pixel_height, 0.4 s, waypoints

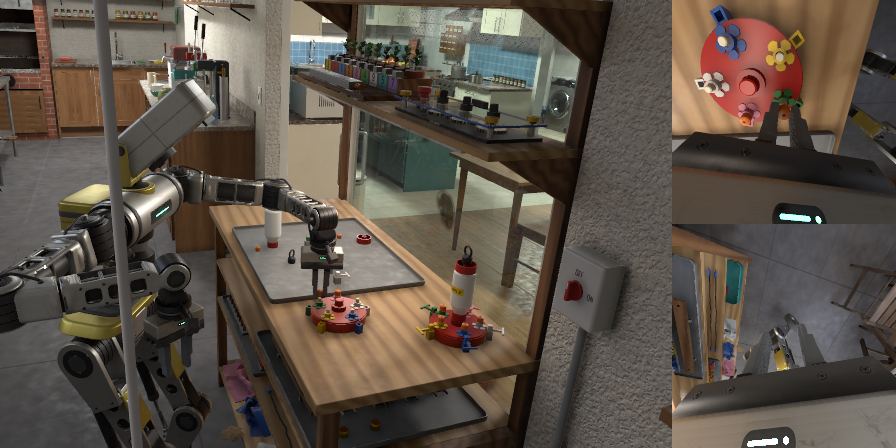R -289 695 1008, 0 100 0, -63 0 -78, 37. L -7 716 1414, -1 100 0, -100 -1 -8, 16. Base. Camera 796, 2 35 94, 100 -5 0

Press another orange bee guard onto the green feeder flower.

L319293069500500500492 B500500500
